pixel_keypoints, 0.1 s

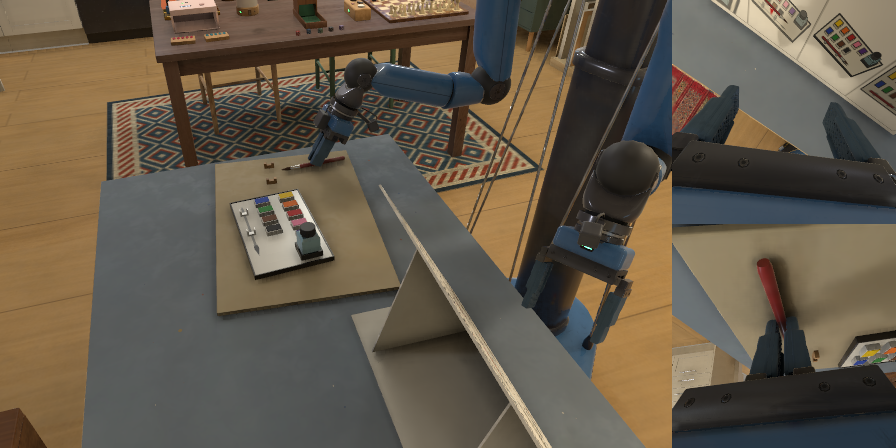R -48 -158 1270, -46 79 41, 33 58 -74, 9. L 328 133 759, -29 93 22, -67 -36 65, 94. Base. Camera 1505, -1 -79 -62

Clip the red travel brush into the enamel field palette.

R499323484476387481479394486 L758521500 B500500500
